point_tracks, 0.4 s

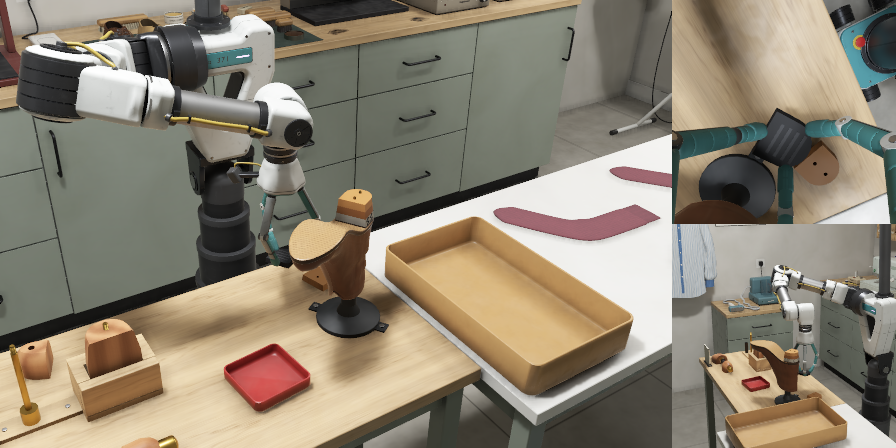R -100 58 1394, -2 86 51, 44 -45 78, 41, tips 0 -24 198, 24 15 199, -24 15 199. Camera 862, 1 -86 -51
0: (280.5, 197.9, 1.333)
1: (273.6, 261.7, 1.371)
2: (289.4, 246.0, 1.418)
3: (0.000, -0.024, 0.198)
4: (0.024, 0.015, 0.199)
5: (-0.024, 0.015, 0.199)

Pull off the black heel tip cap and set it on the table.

0: (273.6, 238.5, 1.371)
1: (269.1, 297.4, 1.415)
2: (280.9, 285.0, 1.450)
3: (0.000, 0.010, 0.185)
4: (-0.026, -0.013, 0.173)
5: (0.026, -0.013, 0.173)
